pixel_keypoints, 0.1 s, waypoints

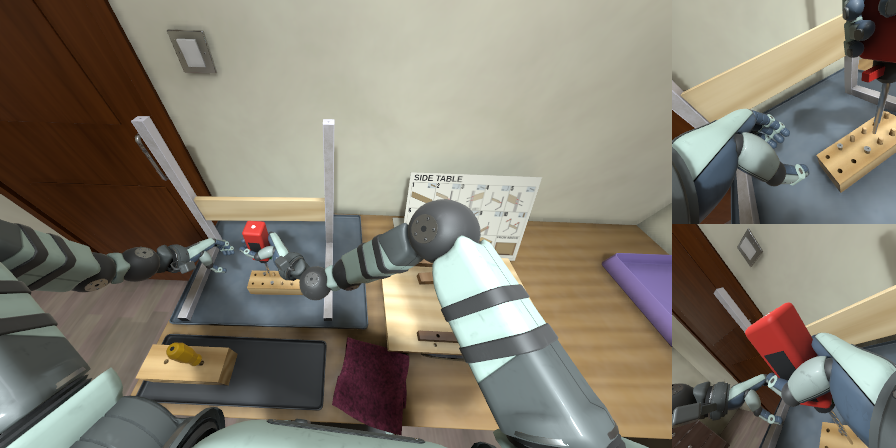R -220 53 540, -100 5 4, -1 -77 64, 6, tips 17 28 100, 18 50 102, 4 43 101, -10 50 101. L -311 104 638, 46 57 68, -5 78 -62, 45, tips 12 -10 104, 17 -68 105, 3 -68 105, -11 -69 102. Base. Head 6 48. Camera 698, 2 -66 -75

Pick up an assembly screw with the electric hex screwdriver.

R457535526408544531410534521t504534481i499478490m500496498r500494498 L353521502387569502395539502t500500500i500500500r500500500 B500500500
